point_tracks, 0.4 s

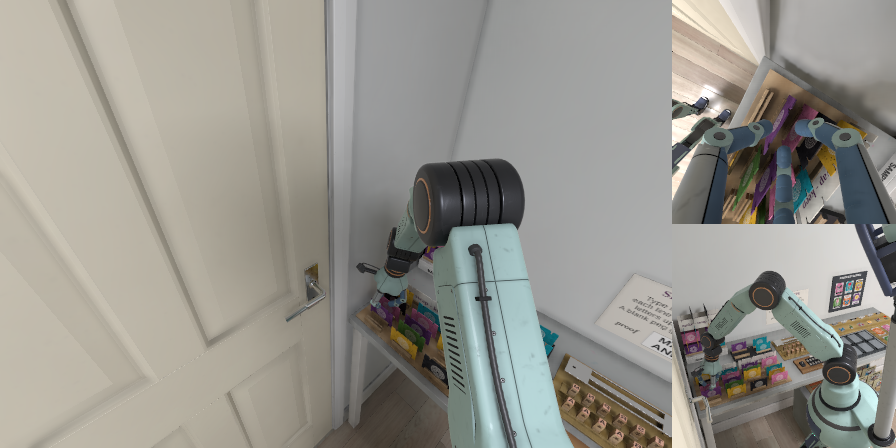R 146 234 843, -8 74 67, 75 -40 53, 30, tips 0 -23 146, 20 12 146, -20 12 147. Base. Camera 744, 0 -84 -55
0: (391.3, 275.5, 0.762)
1: (377.2, 303.8, 0.829)
2: (387.9, 294.9, 0.856)
3: (0.000, -0.023, 0.146)
4: (0.020, 0.012, 0.146)
5: (-0.020, 0.012, 0.147)
base: (0.000, 0.000, 0.000)

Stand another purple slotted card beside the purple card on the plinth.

0: (390.6, 281.9, 0.775)
1: (378.2, 307.7, 0.847)
2: (385.3, 301.8, 0.865)
3: (0.000, -0.014, 0.146)
4: (0.013, 0.007, 0.147)
5: (-0.012, 0.006, 0.147)
